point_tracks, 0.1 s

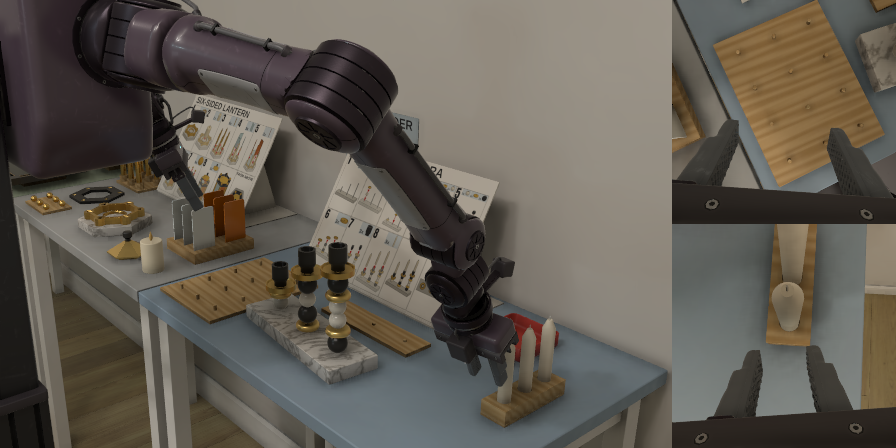R 224 218 1200, 31 72 62, 74 23 -63, 35. L -284 -53 1646, 44 82 37, 16 33 -93, 70. Base. Camera 709, 0 -94 -34
0: (469.5, 317.8, 1.126)
1: (470.6, 364.1, 1.218)
2: (502.2, 376.7, 1.183)
10: (164.9, 146.5, 1.601)
11: (195.3, 203.9, 1.604)
12: (195.3, 190.4, 1.687)
base: (0.000, 0.000, 0.000)

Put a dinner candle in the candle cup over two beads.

0: (473.1, 322.8, 1.124)
1: (473.9, 368.3, 1.216)
2: (505.8, 380.9, 1.182)
10: (164.7, 146.5, 1.601)
11: (195.2, 203.8, 1.604)
12: (195.1, 190.4, 1.688)
